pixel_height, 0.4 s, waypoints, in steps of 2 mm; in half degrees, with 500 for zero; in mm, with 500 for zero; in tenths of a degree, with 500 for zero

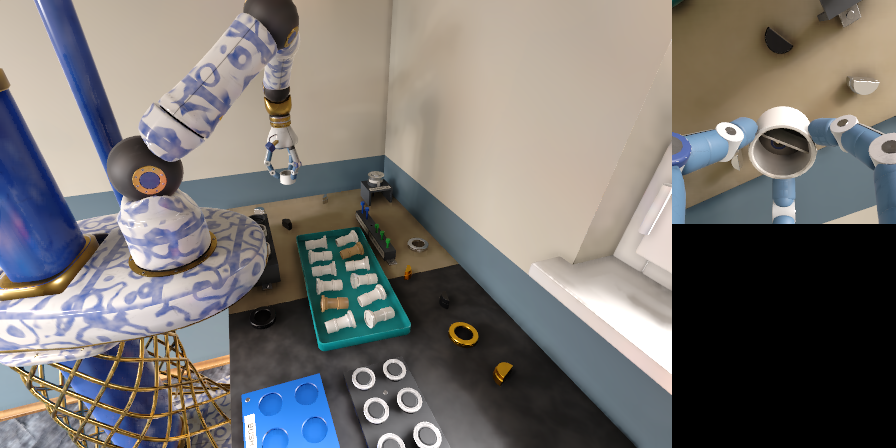R -164 413 974, 1 100 1, -72 0 69, 42, tips 0 -30 146, 24 14 146, -26 15 146. Base. Camera 1354, -1 53 85, 100 3 0

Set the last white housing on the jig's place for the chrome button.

R262183472499427500485t500515494i481489491m519490492 B500500500
